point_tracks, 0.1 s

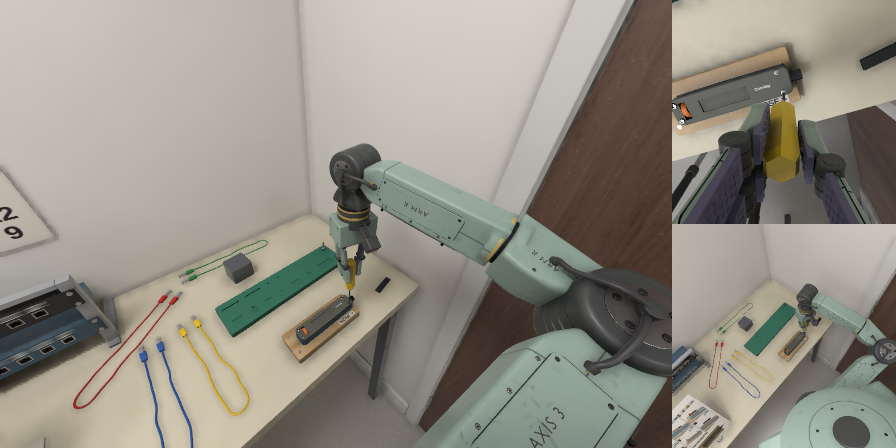R 34 104 566, 0 82 57, 91 -23 34, 20. Base. Camera 567, 0 -82 -57
0: (351.9, 225.5, 0.498)
1: (341.9, 271.0, 0.559)
2: (357.6, 265.9, 0.572)
base: (0.000, 0.000, 0.000)

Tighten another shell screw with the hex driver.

0: (351.9, 226.3, 0.499)
1: (345.9, 270.2, 0.563)
2: (353.8, 267.9, 0.570)
